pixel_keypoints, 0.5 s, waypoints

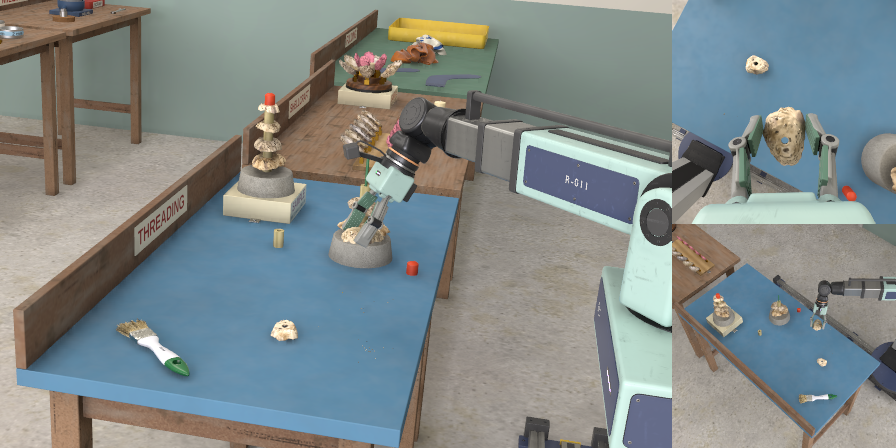R 37 14 1686, -52 84 14, -31 -34 89, 55. Base. Camera 730, 7 -94 -33

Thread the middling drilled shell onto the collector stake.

R549352540514437552513423546 B500500500
